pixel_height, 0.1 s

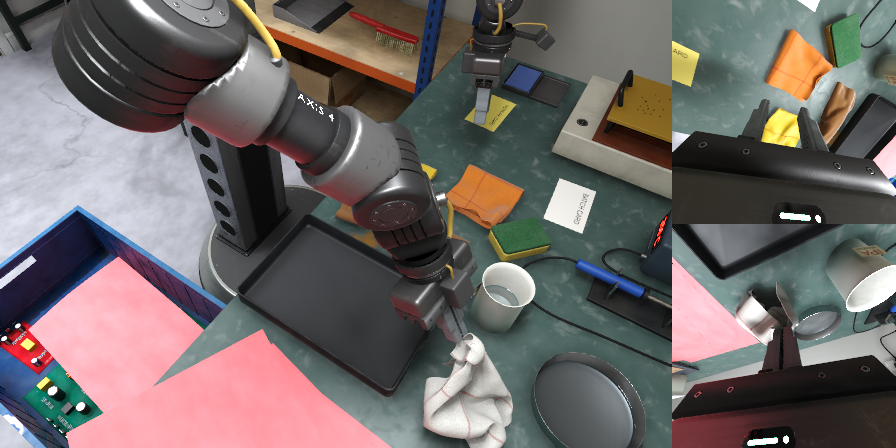R 159 586 275, 40 87 -27, 65 -6 76, 2. L 275 573 711, 6 98 -21, -36 -18 -92, 40. Base. Camera 741, 0 79 61, 100 0 0

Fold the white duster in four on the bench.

R457320186504505501498 L481110168
